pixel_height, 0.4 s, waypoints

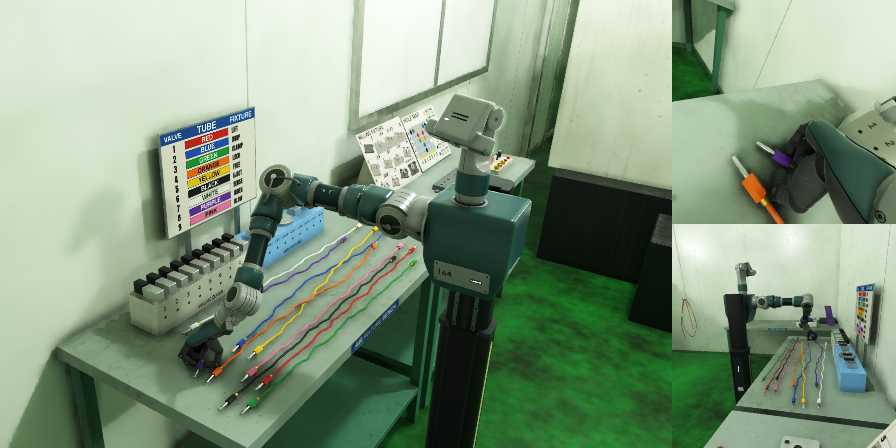R -307 983 1235, -2 100 -9, -100 -1 5, 12, tips 17 28 106, 17 66 107, 6 44 74, -10 40 66, -22 39 59. Base. Camera 979, 2 42 91, 100 -4 0

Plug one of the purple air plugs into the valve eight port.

R201366000500500500498t500502500i500498501m500500499r500500500l500500500 B500500500
